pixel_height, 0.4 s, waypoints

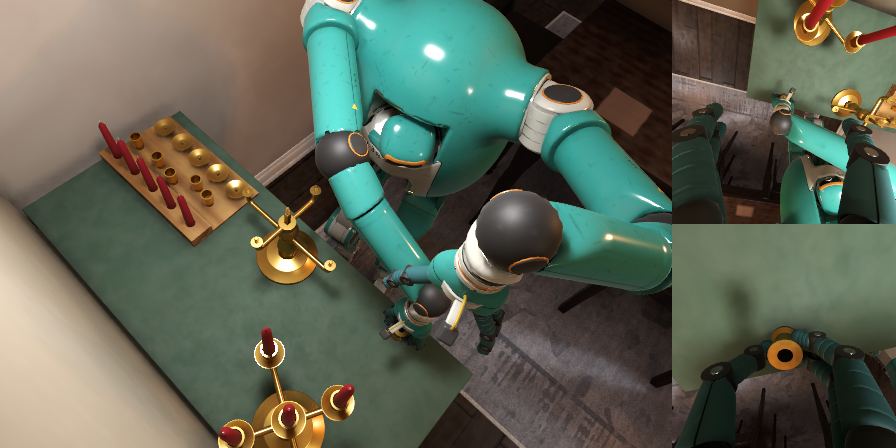R 242 986 262, -1 100 0, -58 -1 82, 16, tips 0 -18 146, 12 16 147, -12 15 147. L 195 572 182, 0 100 0, -85 0 52, 126, tips 0 75 145, 12 -74 147, -12 -74 147. Base. Camera 1014, 9 88 47, 100 -10 0

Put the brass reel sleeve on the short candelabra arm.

R401329035500500500484t500509497i500492498m500493498 L438309442 B500500500
